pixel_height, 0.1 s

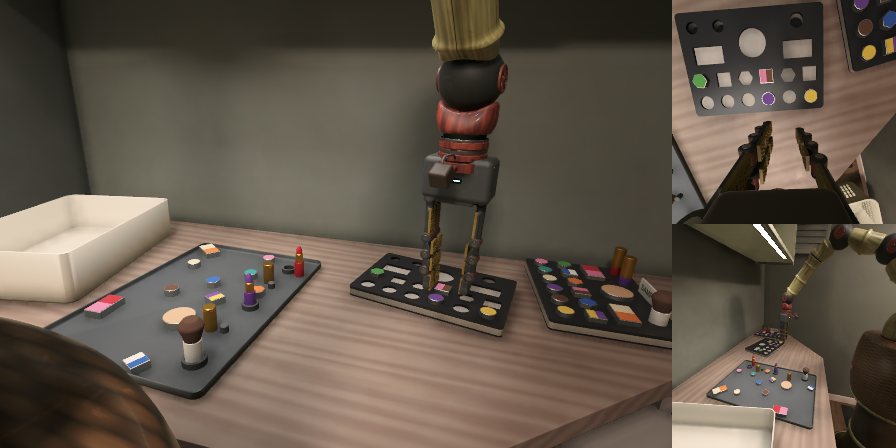R 174 254 541, 1 100 1, 86 0 -52, 37. Base. Camera 350, 1 31 95, 100 -2 0

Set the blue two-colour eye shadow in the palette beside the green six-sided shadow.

R405270111499503501500 B500500500
